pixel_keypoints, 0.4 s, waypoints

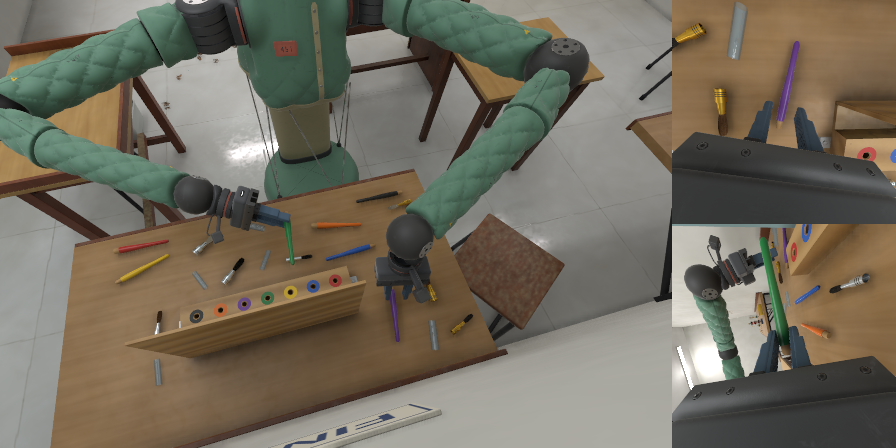R -126 -9 771, 94 28 22, -34 52 79, 16. L 144 166 757, 2 68 73, -100 4 -1, 32. Base. Camera 807, 0 -45 -89

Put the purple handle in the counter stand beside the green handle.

R397472499444499475445502464 L566558500 B500500500
